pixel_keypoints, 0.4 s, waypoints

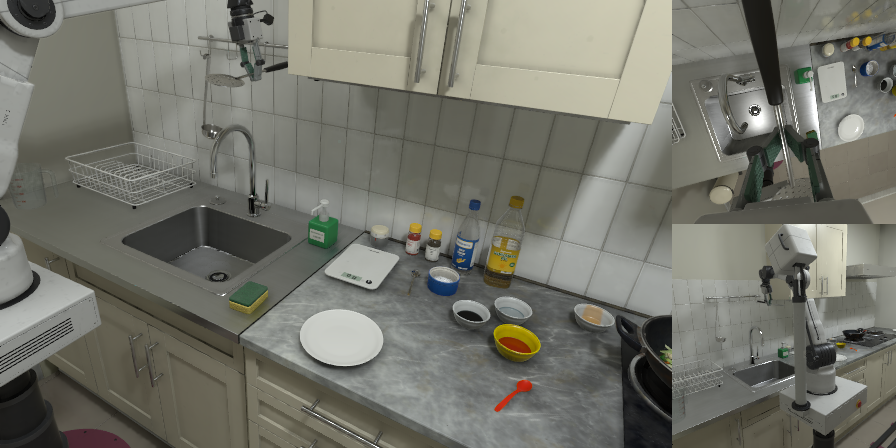R -235 -428 1273, 14 89 43, 85 11 -51, 0. Base. Camera 1571, 6 -90 -44

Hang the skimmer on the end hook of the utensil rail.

R408270519424318548431318545
